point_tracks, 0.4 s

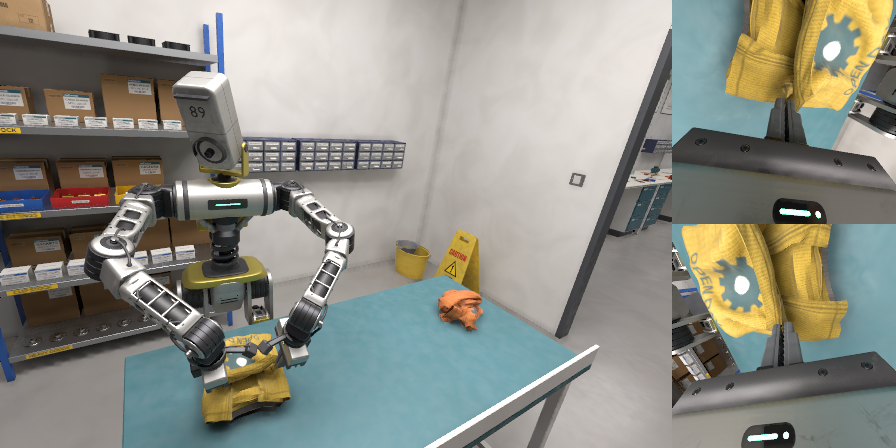R -284 373 797, -11 71 70, 38 68 -63, 4. L -144 361 863, -36 74 57, -38 -68 63, 2. Base. Camera 1555, 8 -94 -34
0: (210.2, 355.9, 0.713)
1: (217.3, 372.3, 0.804)
2: (218.8, 381.7, 0.789)
10: (293.2, 335.6, 0.795)
11: (278.9, 356.3, 0.870)
12: (281.2, 364.2, 0.856)
base: (0.000, 0.000, 0.000)

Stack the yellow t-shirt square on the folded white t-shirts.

0: (211.7, 366.6, 0.707)
1: (218.3, 381.9, 0.798)
2: (219.6, 390.2, 0.786)
10: (294.7, 344.7, 0.789)
11: (280.2, 364.2, 0.866)
12: (282.3, 371.6, 0.853)
